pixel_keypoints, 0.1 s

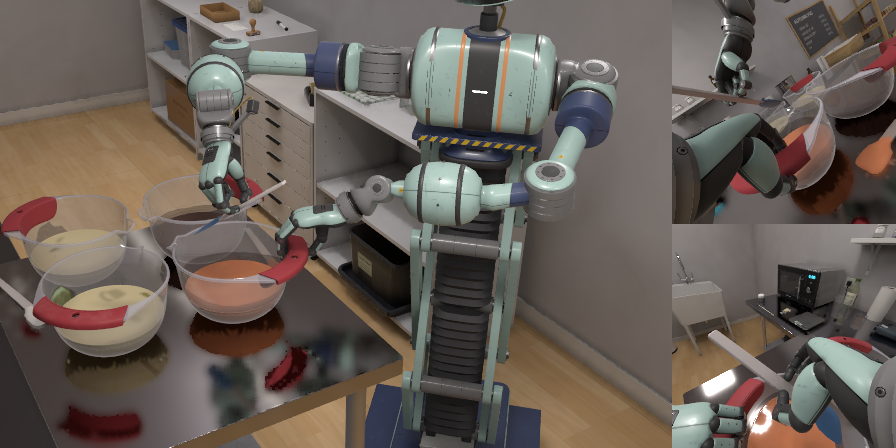R -181 -27 1623, 45 84 29, -41 48 -77, 7, tips 17 31 106, 18 62 108, 6 45 63, -10 43 56. L -82 58 1706, -36 84 42, 93 29 23, 25, tips 16 -26 124, 21 -66 125, 4 -66 125, -12 -71 121. Camera 988, 1 -88 -47

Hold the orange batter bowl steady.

R373419509406495507401502511t499502498i501495497m500499499r500500499 L478467500465545499451539501t501486497i500508498m500503499r500502500
